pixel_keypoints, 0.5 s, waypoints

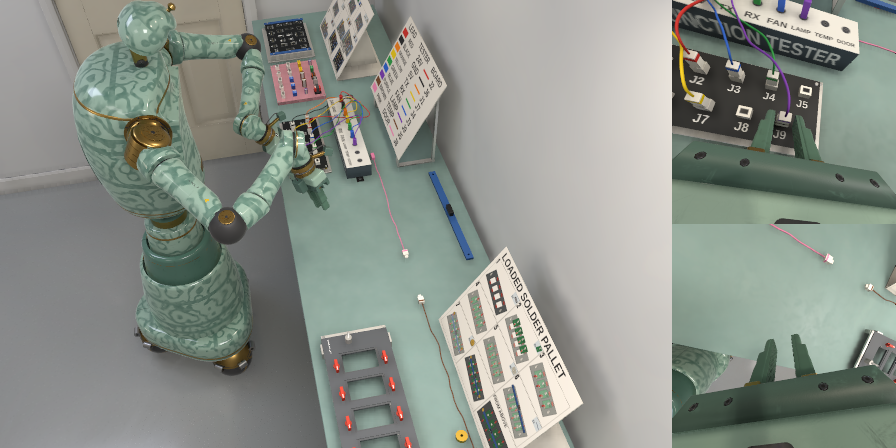R -41 -57 1809, 36 73 58, 65 25 -71, 22. L -133 -236 2151, 71 38 59, 19 71 -68, 26. Base. Camera 1448, -5 -68 -73

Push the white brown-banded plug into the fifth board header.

R468420500 L429366495459399494457383497 B500501500
